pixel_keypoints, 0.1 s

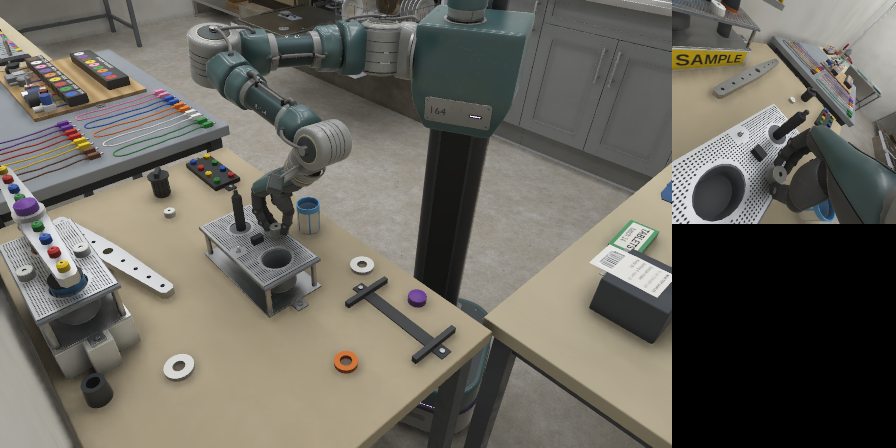R -114 2 940, 1 79 61, -84 -33 44, 17, tips 15 27 125, 24 60 125, 6 58 126, -10 43 56, -22 41 51. Base. Camera 1458, -1 -80 -60

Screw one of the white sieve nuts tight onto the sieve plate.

R433418499444502503434496495t500505499i500498499m500498499r500500500l501499501 B500500500
